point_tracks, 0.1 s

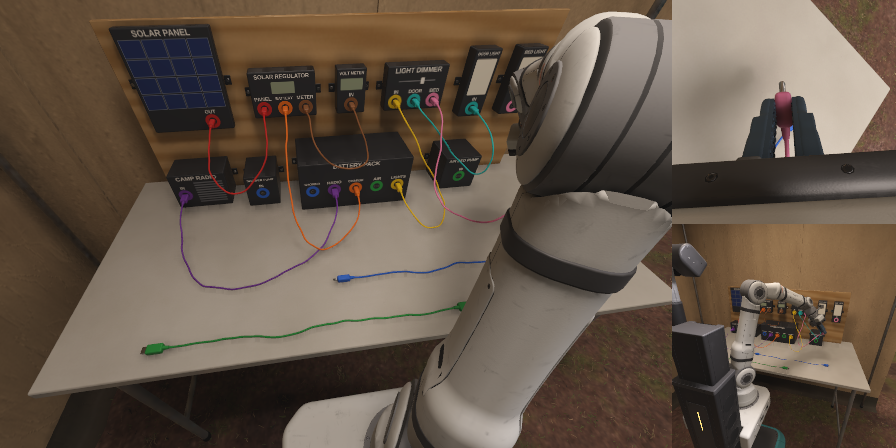R 451 -121 615, 56 46 69, 73 13 -67, 13. Base. Head -8 44. Camera 550, 0 -72 -70
0: (541.4, 128.6, 0.532)
1: (535.6, 166.8, 0.626)
2: (554.3, 166.8, 0.604)
base: (0.000, 0.000, 0.000)
head: (-0.141, 0.769)

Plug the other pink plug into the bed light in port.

0: (543.4, 111.1, 0.557)
1: (538.5, 146.4, 0.653)
2: (549.4, 144.2, 0.641)
